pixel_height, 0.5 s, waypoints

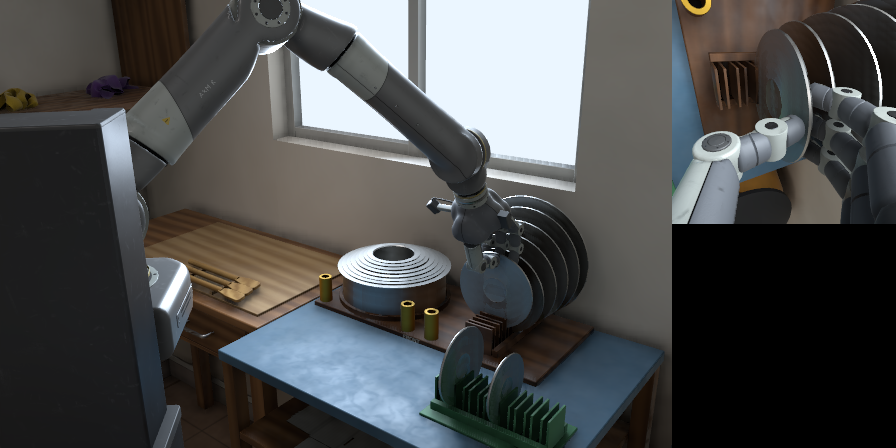R 284 532 1227, 31 88 35, 59 -47 66, 0, tips 0 7 166, 30 27 177, 0 27 177, -30 27 177. Base. Camera 721, -1 34 94, 100 4 0

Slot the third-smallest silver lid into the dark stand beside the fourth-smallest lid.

R490273166498500502501t500502500i500496499m500496499r500496499 B500500500
